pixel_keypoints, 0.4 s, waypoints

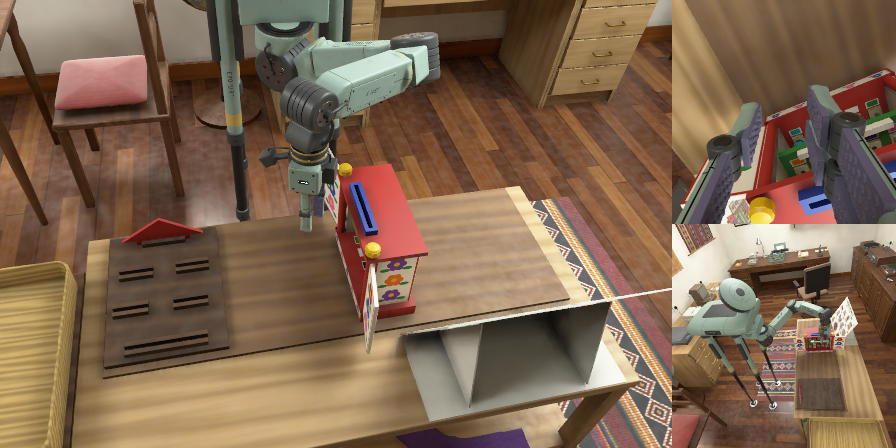R -50 -17 1065, -4 68 73, 20 -71 67, 32. Base. Camera 1782, 5 -68 -74

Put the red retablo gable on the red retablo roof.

R385371539390459537393432536 B500500500
